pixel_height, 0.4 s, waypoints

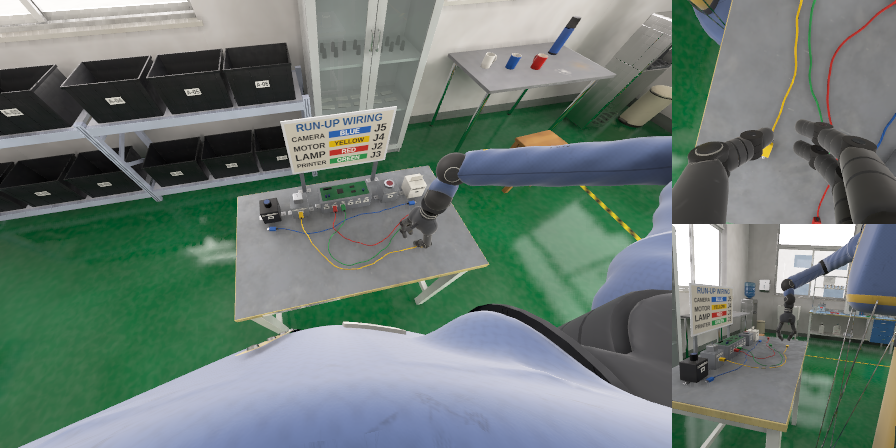R 305 797 434, 0 100 3, -51 -3 86, 26, tips 0 -25 177, 15 24 178, -15 24 178. Camera 883, 0 85 53, 100 1 0

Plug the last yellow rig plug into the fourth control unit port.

R420240057496508500501t500500500i500500500m500500500
